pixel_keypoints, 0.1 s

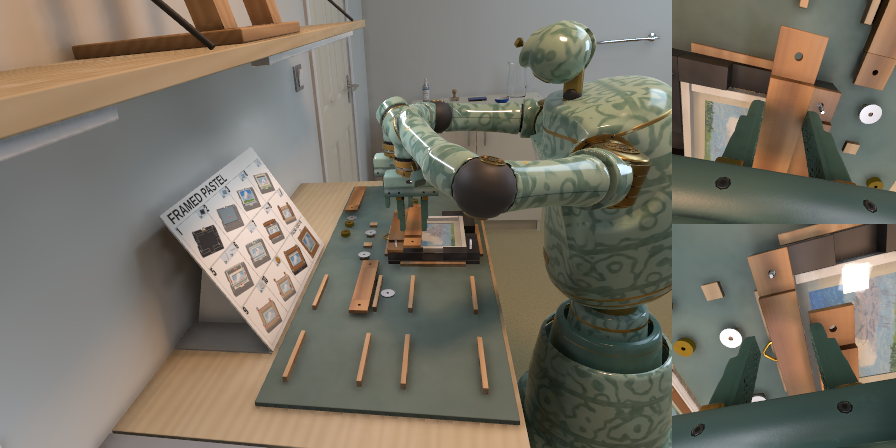R 156 -55 1190, 9 92 38, 98 0 -21, 45. L 169 1 1048, 10 92 39, -97 1 22, 35. Base. Camera 531, -10 -91 -40

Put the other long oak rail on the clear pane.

R560395500 L595413516587491514609490516 B500500500
